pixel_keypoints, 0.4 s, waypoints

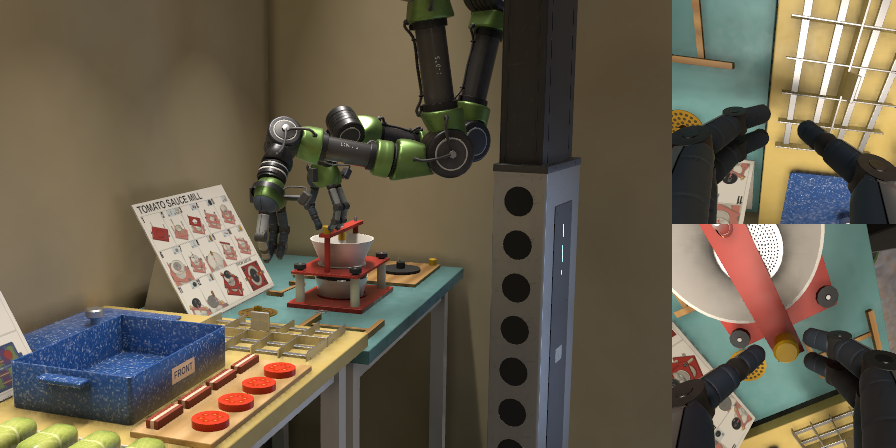R -23 -1 2087, 5 99 11, 75 4 -65, 32, tips 0 -25 145, 12 24 146, -12 24 147. L -131 58 1797, 0 99 16, -32 15 -93, 23, tips 0 20 145, 12 -20 146, -12 -20 146. Base. Camera 536, 0 -99 -16

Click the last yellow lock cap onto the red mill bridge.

R488402500482477501500479499t500500500i500500500m500500500 L434454500431544502437538498t500500500i500499500m500500500 B500500500
